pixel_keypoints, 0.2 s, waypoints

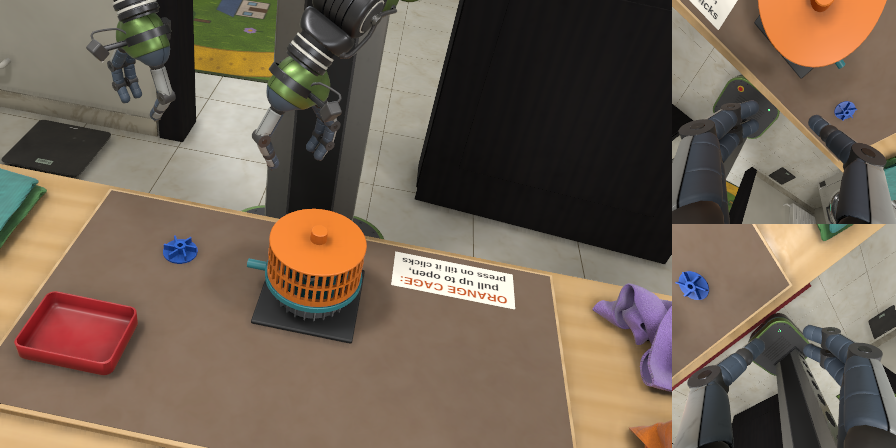R -306 -195 1015, -21 68 71, -75 -58 33, 42, tips 0 -30 146, 12 29 146, -12 29 146. L -61 -105 946, -9 73 68, -84 31 -44, 55, tips 0 36 146, 12 -35 147, -12 -35 147. Base. Camera 740, 12 -75 -65

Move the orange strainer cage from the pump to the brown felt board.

R311216498321329499298301498t500500500i500500500m500500500 L465287499437403498484382500t500500500i500500500m500500500 B542491526
